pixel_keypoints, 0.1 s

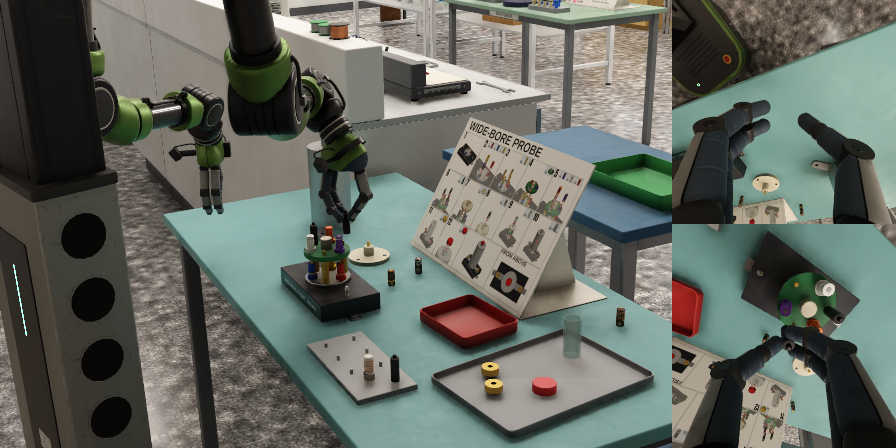R 21 -20 1751, 5 94 34, -86 -13 49, 2, tips 0 -9 145, 12 10 146, -12 11 146. L -254 -43 1970, 5 94 34, 3 -34 94, 30, tips 0 24 145, 12 -23 146, -12 -22 146. Base. Camera 1511, -5 -94 -34

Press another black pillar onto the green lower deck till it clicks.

R504395507510487507503486506t500510496i500493497m500492497 L374386500382461502378475499t500499500i500500500m500500500 B500500500
